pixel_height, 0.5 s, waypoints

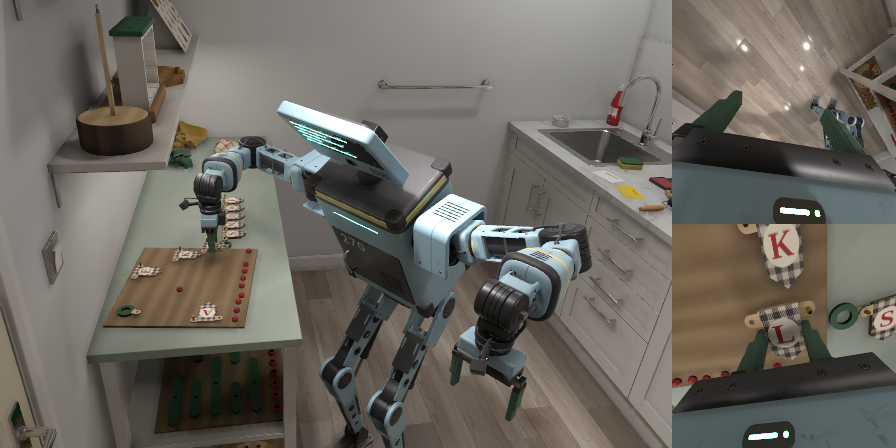R -364 913 1564, 0 100 1, -7 -1 100, 47. L 302 764 779, 0 100 0, -71 0 71, 110. Base. Camera 977, 2 47 88, 100 -4 0

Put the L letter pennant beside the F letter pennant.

R220214066500496500490 L481394214500500500500 B500500500
